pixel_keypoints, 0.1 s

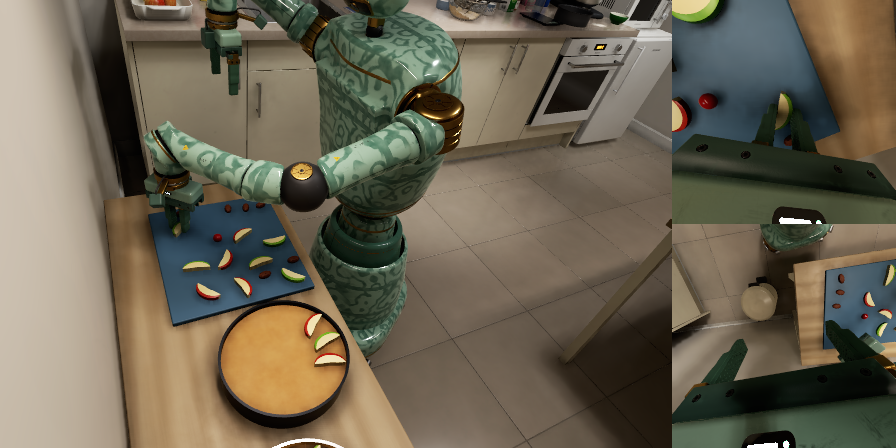R -265 -345 1008, -14 75 65, 50 62 -60, 110. L -358 1 968, -14 75 64, -95 -29 14, 20. Base. Camera 704, 14 -75 -65

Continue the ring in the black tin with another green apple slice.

R386203500 L338428492337491492349497493
